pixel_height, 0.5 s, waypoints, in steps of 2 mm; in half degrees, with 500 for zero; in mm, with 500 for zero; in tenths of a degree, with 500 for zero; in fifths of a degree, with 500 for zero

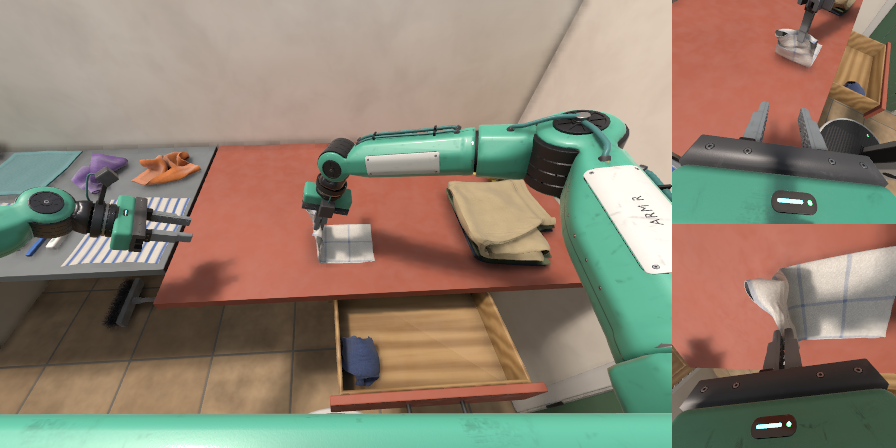R -44 528 468, -24 97 0, 97 24 2, 3. L -331 449 385, 76 57 32, 39 0 -92, 41. Base. Head 0 48. Camera 1442, 0 75 67, 100 0 0

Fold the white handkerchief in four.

R326223458499500509501 L184228496500500500500 B500500500 E500500
